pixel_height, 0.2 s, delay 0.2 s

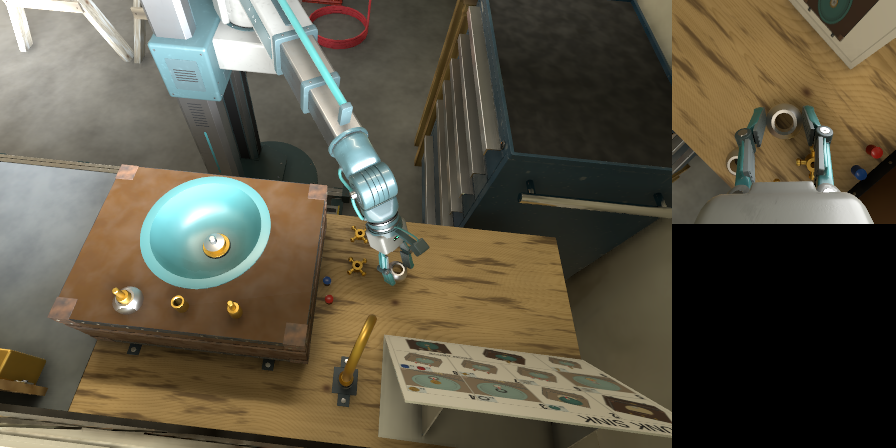R 160 767 322, 33 87 -37, -74 -1 -67, 47. Camera 823, 3 87 49, 100 -3 0

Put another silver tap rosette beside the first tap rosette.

R391252161501505501490
